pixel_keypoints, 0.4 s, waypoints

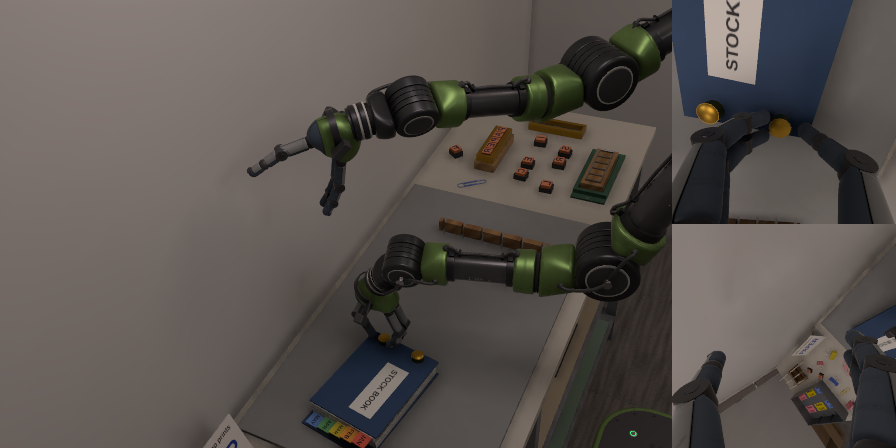R -70 -61 1298, -61 67 43, 77 36 53, 126, tips 0 -75 145, 12 74 147, -12 74 146. L 93 223 1581, 13 78 62, -84 -24 48, 30, tips 0 24 145, 12 -24 146, -12 -23 146. Base. Camera 1243, -10 -77 -63

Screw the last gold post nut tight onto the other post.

R501366500t500500500i500500500m500500500 L539599501535658500555669502t500497500i500503500m500502500 B500500500
